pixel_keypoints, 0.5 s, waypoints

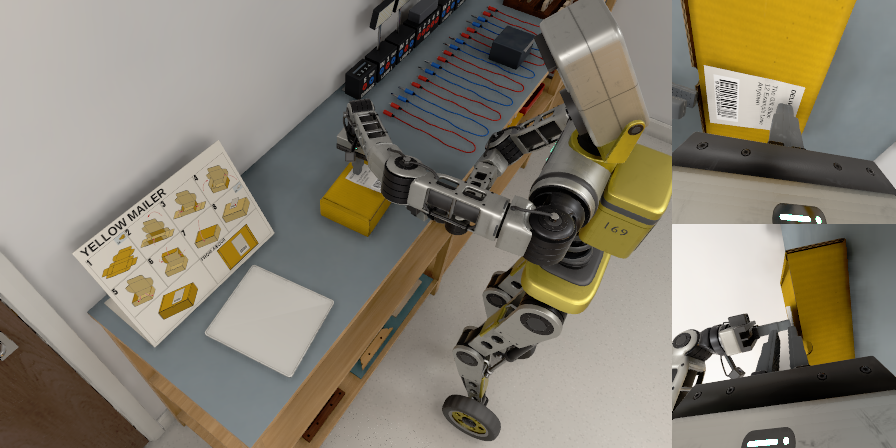R 160 -113 1441, -69 -49 53, 12 65 75, 13. L 60 -152 1485, 0 59 80, -86 -41 30, 0. Base. Camera 1184, 0 -60 -80

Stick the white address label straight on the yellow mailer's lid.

R601421506567388509568405512 L531367482520409486536419480 B500500500
